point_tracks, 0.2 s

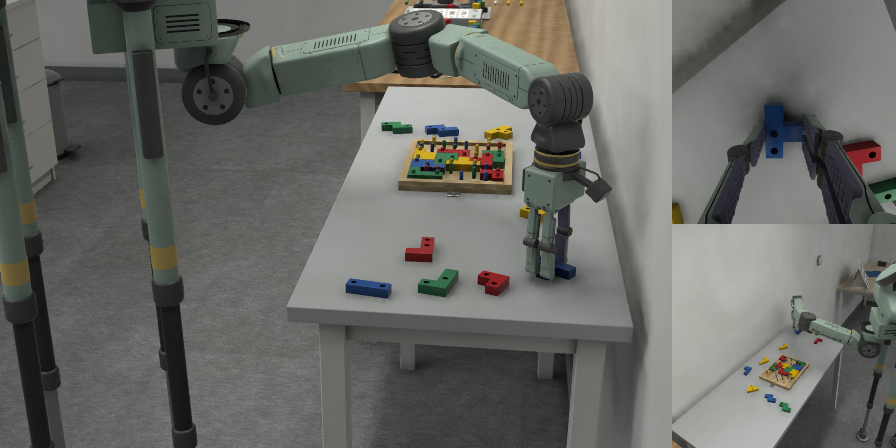R 320 51 1495, 3 92 39, -70 29 -65, 42. Base. Camera 662, -2 -92 -39
0: (554.1, 181.5, 1.449)
1: (561.0, 250.5, 1.515)
2: (537.9, 263.6, 1.475)
base: (0.000, 0.000, 0.000)

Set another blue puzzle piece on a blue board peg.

0: (554.7, 172.6, 1.443)
1: (560.5, 242.7, 1.508)
2: (539.6, 254.5, 1.471)
